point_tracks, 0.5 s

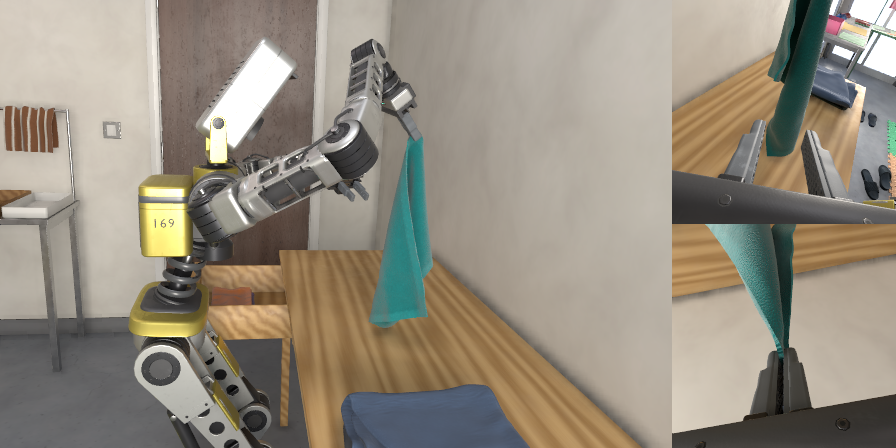R 182 -208 1173, 54 70 46, -30 -35 89, 3. L 63 -79 1431, 45 58 -68, -86 9 -50, 36. Base. Camera 1363, 5 -97 -24
0: (387.8, 90.8, 1.118)
1: (415.6, 134.3, 1.163)
2: (411.3, 132.5, 1.183)
10: (337.9, 173.3, 1.512)
11: (348.9, 195.6, 1.417)
12: (365.5, 194.4, 1.445)
base: (0.000, 0.000, 0.000)

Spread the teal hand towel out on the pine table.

0: (387.7, 90.7, 1.118)
1: (415.3, 134.2, 1.164)
2: (411.5, 132.5, 1.182)
